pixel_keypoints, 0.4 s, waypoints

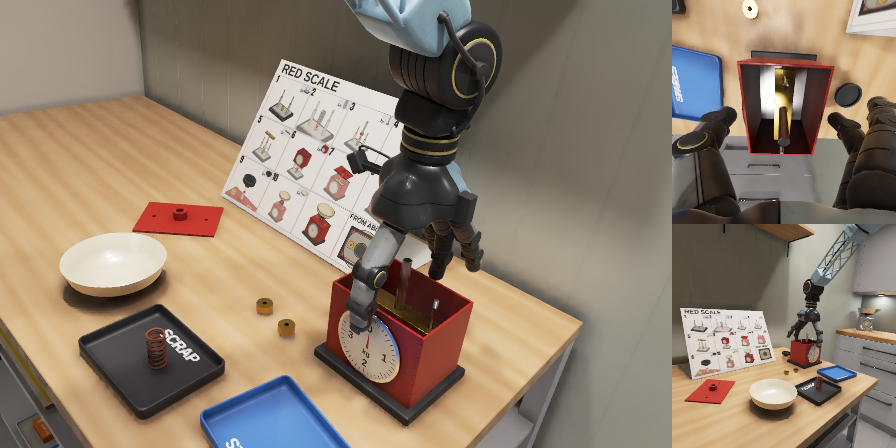R 83 78 663, -8 86 50, 69 -32 65, 127, tips 0 -78 177, 30 112 167, 0 73 179, -30 112 167. Camera 514, 9 -87 -49

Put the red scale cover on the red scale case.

R586365446530542449603482453t500501499i500512491m500500500r500512491
